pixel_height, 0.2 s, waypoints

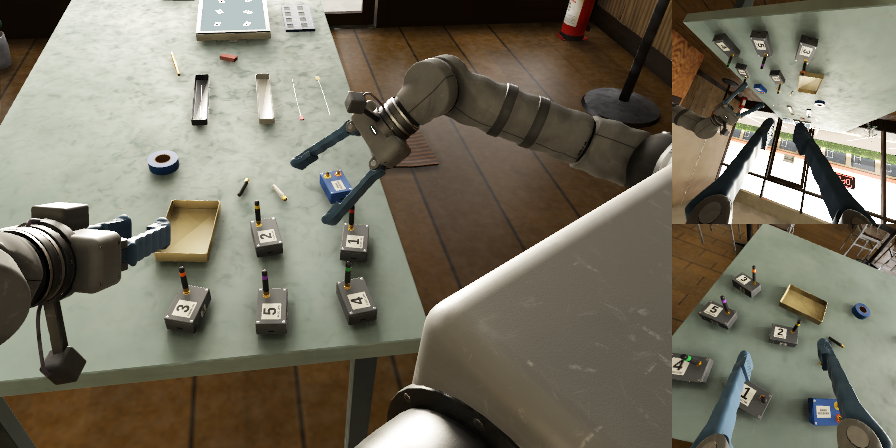R -17 566 727, -71 70 -11, -46 -33 83, 102. L -205 423 458, 18 54 82, -98 8 17, 30. Camera 677, 2 66 75, 100 -3 0

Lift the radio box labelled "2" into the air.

R302194098486511491500 L143225257500514521500
